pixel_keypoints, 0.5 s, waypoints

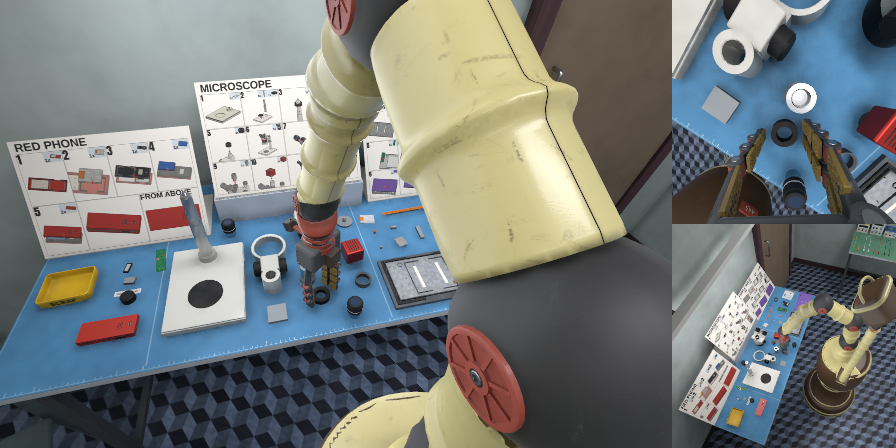R -37 157 801, -1 73 69, 61 -54 58, 60. Base. Camera 695, 1 -72 -69

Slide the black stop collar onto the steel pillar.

R482549504476609514491587495 B500500500
